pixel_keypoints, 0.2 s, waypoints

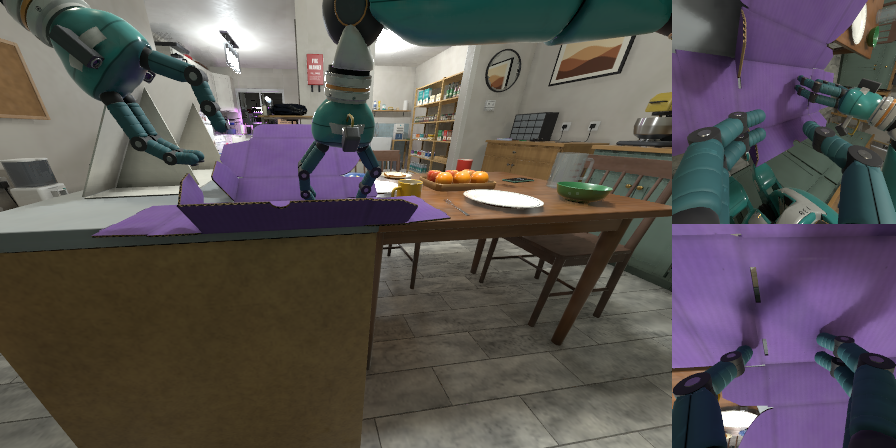R 2 -51 390, -8 79 61, -99 2 -16, 70, tips 0 -44 146, 12 44 147, -12 43 147. L -177 -113 296, 67 61 43, 73 -66 -20, 41, tips 0 30 145, 12 -28 147, -12 -28 147. Base. Camera 253, 0 -92 -38

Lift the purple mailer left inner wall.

R508365518527470512474472509t500498500i500499501m500500500 L251242490371341488341395493i500500500m500500500 B500500500
